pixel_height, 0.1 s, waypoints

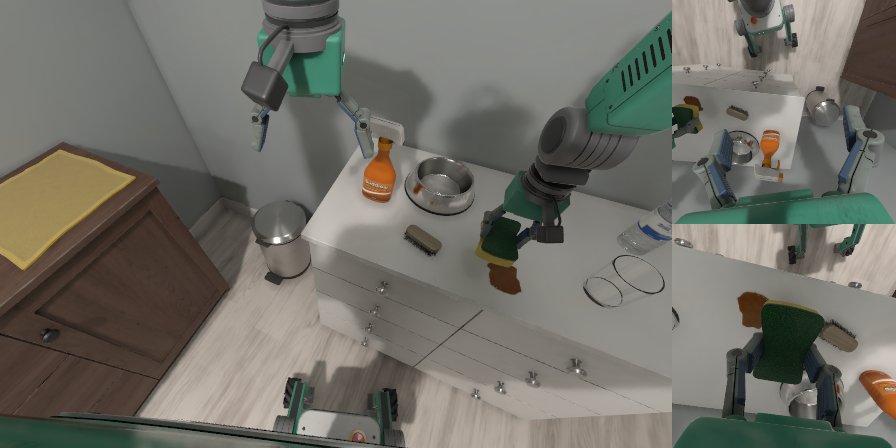R 316 429 296, 0 100 0, -91 0 42, 46. L -29 219 283, 0 100 0, -100 0 10, 116. Base. Head 6 53. Camera 555, 0 80 60, 100 0 0

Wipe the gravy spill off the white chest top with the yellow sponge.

R485246078500501500498 L312149336 B500500500 E500499
